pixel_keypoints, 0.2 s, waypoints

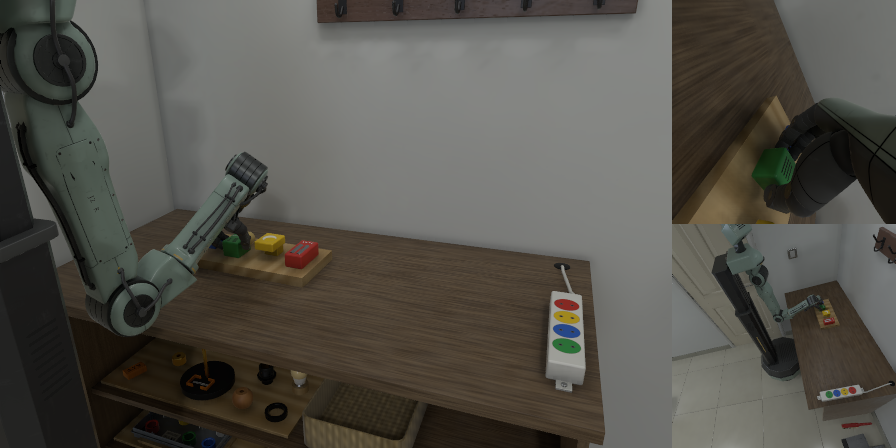R -250 44 1267, 22 64 73, -91 -12 39, 44, tips 20 24 149, 31 87 150, 8 87 149, -13 48 80. Base. Camera 1347, -3 -93 -36

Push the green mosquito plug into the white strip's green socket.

R378476500406527501387523499t500509499i499496500m501496499r500500499
